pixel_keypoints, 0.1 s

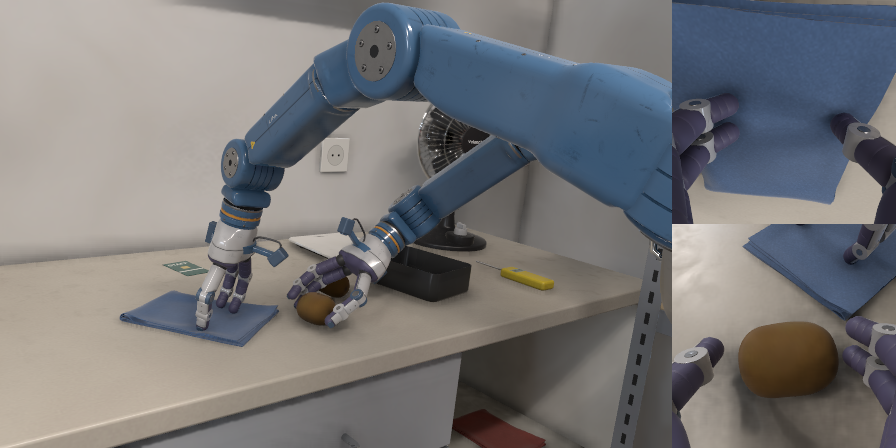R -32 130 1023, -71 64 -30, -54 -22 81, 88, tips 0 -53 146, 12 52 147, -12 52 147. L -182 132 988, -27 92 29, -27 21 -94, 66, tips 0 43 145, 12 -40 147, -12 -41 146. Camera 372, 8 -97 -21

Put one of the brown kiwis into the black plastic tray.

R530547501497639499460605503i500501500m500501500 L397524500366647498393617503t500501501i500500500m500500500
